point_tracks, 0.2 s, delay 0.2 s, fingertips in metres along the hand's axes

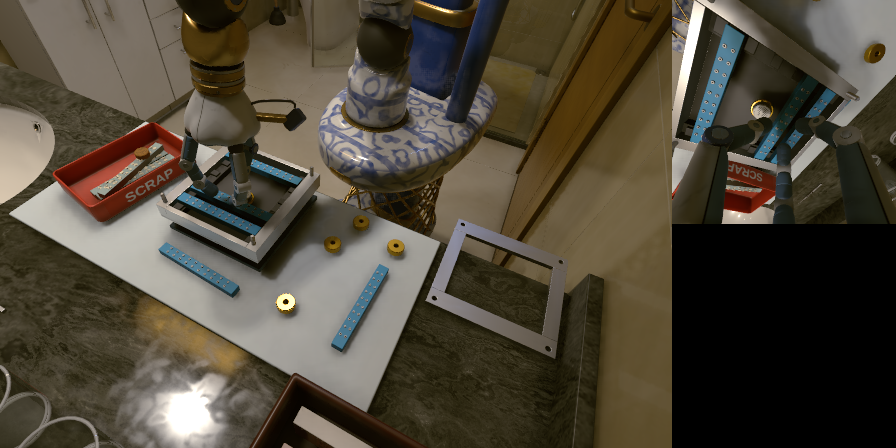R -154 -51 540, -12 73 67, -44 56 -70, 30, tips 0 -24 147, 20 12 146, -19 11 146. Camera 481, 4 -64 -77
0: (220.8, 108.9, 0.459)
1: (238.7, 178.8, 0.557)
2: (216.2, 196.4, 0.522)
3 thumb: (0.000, -0.024, 0.147)
4 index: (0.020, 0.012, 0.146)
5 middle: (-0.019, 0.011, 0.146)

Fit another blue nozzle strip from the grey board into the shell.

0: (201.7, 108.4, 0.446)
1: (221.4, 180.8, 0.542)
2: (218.2, 200.0, 0.509)
3 thumb: (0.000, -0.022, 0.147)
4 index: (0.019, 0.012, 0.146)
